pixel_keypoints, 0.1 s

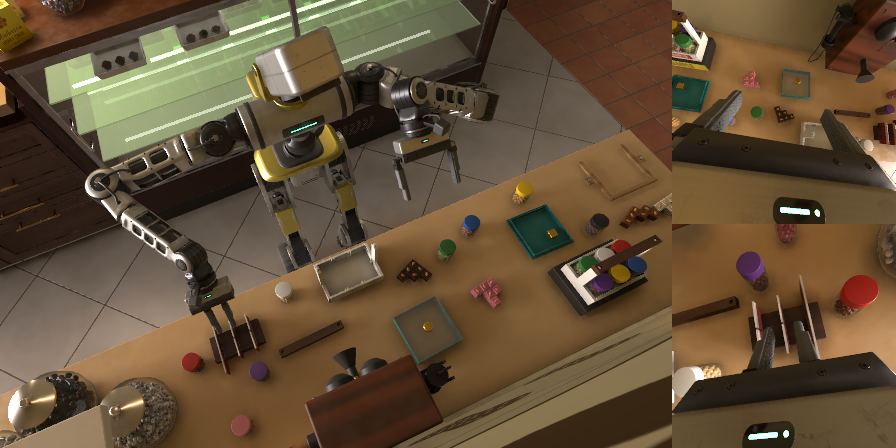R -287 264 1103, 31 88 37, -92 37 -12, 28. L 215 -85 951, 29 91 30, -94 33 -10, 110. Base. Camera 1165, -7 -46 -89

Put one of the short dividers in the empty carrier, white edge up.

R372597506 L582365500
